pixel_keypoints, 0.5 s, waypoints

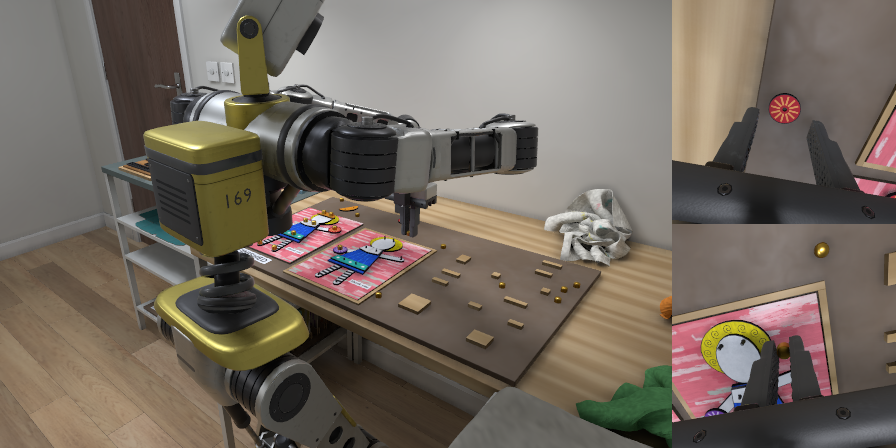R 172 15 1171, 4 92 40, 75 24 -61, 12. L 185 -50 1345, 4 92 40, -66 33 -68, 46. Base. Camera 555, -3 -92 -40

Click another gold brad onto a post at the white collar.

R540449486537520483544524489 L568407500 B500500500
